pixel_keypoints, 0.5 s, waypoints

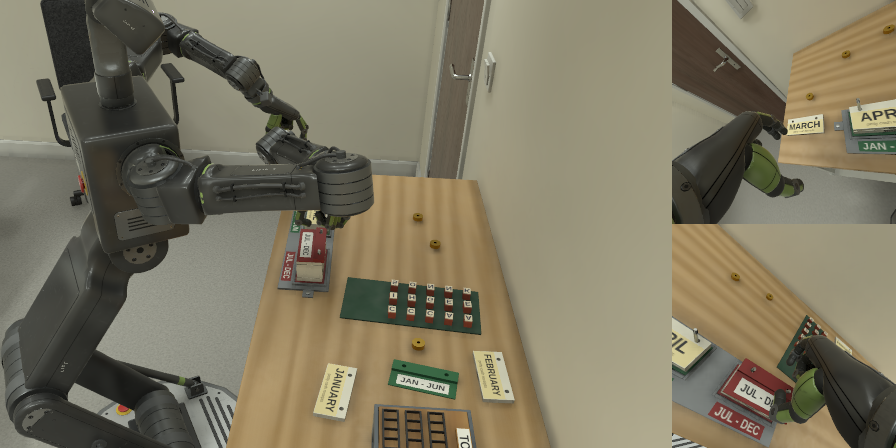R -33 11 1377, -10 83 55, 100 9 3, 25, tips 16 19 107, 16 74 108, 6 44 74, -10 40 65, -22 39 59. L -132 -210 1649, -4 84 54, -89 22 -40, 73, tips 15 -3 124, 24 -91 125, 7 -91 125, -10 -40 66, -21 -39 60. Base. Camera 880, 3 -83 -55

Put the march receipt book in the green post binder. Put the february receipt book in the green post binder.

R489435501475505501492506501t500499500i501501500m500500500r500500501l500500500 L449315501433384501465375501t500500500i500500500m500500500r500500500l500500500 B520542500
